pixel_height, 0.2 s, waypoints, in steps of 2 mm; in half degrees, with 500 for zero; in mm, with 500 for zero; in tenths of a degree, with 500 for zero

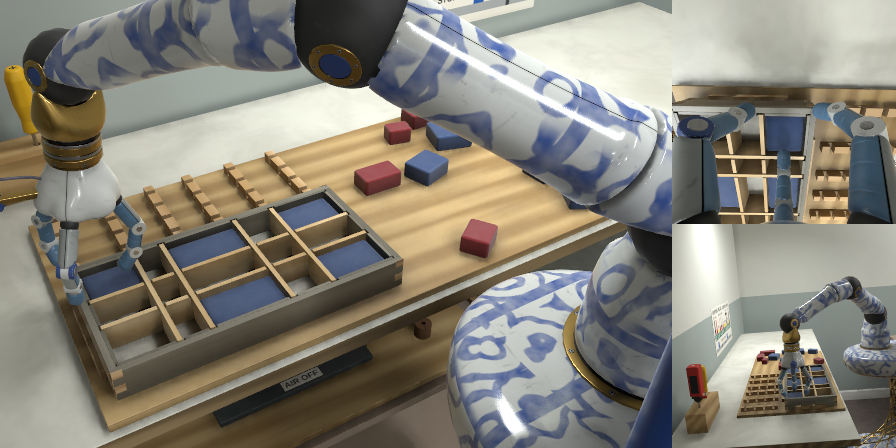R -294 549 637, -10 99 -6, -3 6 100, 74, tips 0 -45 147, 39 22 146, -39 22 146. Base. Camera 1427, 0 60 80, 100 0 0

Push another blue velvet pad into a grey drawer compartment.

R074276437497500506500t500500500i501501500m500500500 B500500500
